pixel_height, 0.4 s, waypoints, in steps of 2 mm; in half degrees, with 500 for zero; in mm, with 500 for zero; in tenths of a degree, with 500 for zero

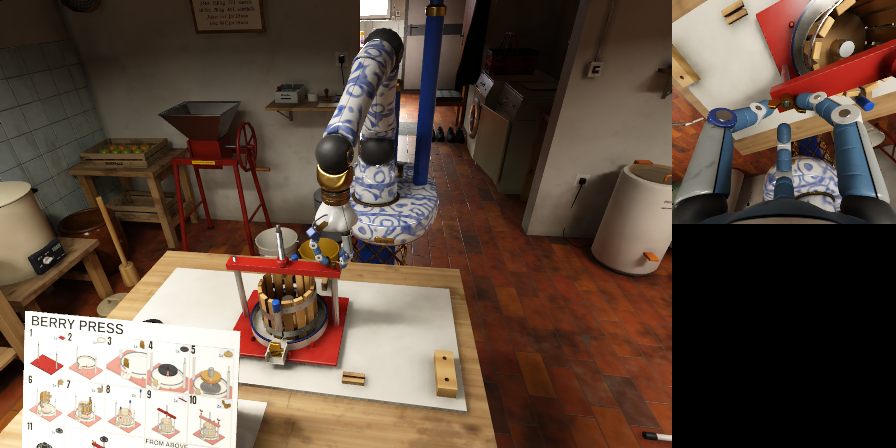R -12 509 694, 0 100 0, -49 0 87, 31, tips 0 -22 147, 27 9 148, -18 10 147. Base. Camera 1545, -2 52 86, 100 3 0

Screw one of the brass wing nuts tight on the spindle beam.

R336257518500490500484t500502499i478501494m500500500 B500500500
